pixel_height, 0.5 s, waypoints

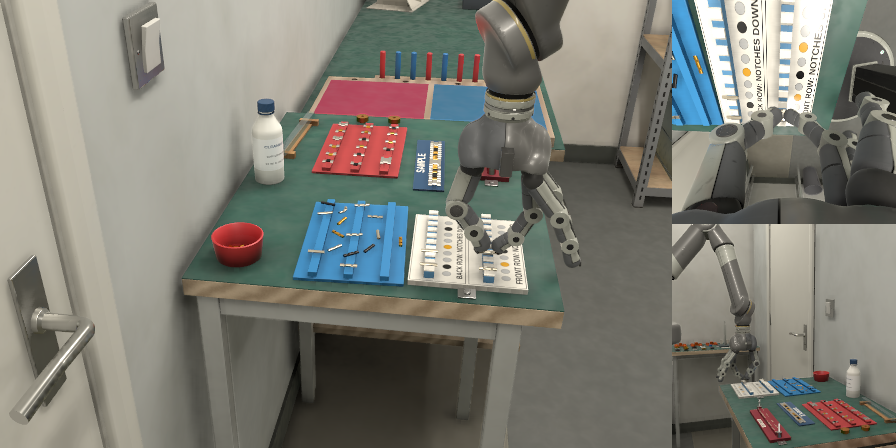R 208 478 817, 0 100 0, 99 0 -16, 1, tips 0 -14 176, 30 100 174, 0 9 178, -30 100 173. Base. Camera 536, 0 49 87, 100 1 0

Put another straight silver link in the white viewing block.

R491246045500500500499t500504498m500493497r500500500 B500500500
